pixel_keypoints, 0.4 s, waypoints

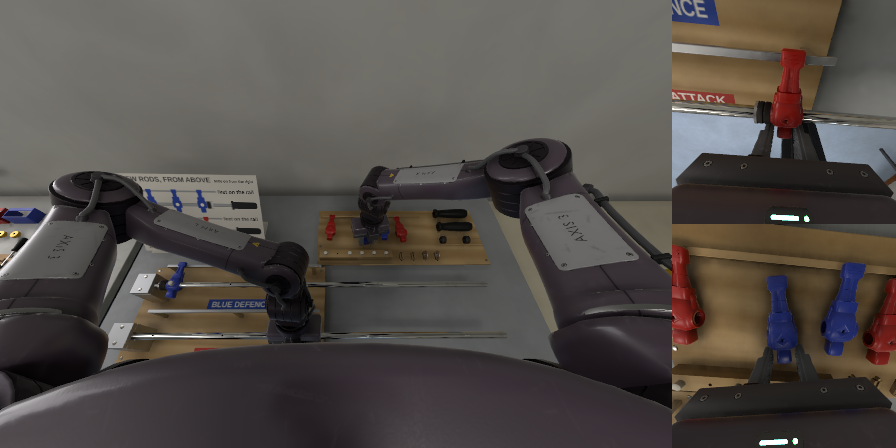R 106 59 797, 0 56 83, 98 -15 10, 31. L -88 300 559, 0 76 65, 100 0 0, 27. Base. Head 0 56. Camera 712, 0 -56 -83

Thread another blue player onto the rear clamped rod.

R534495500525525501533523499 L457648496470683499456683499 B500500500 E500500
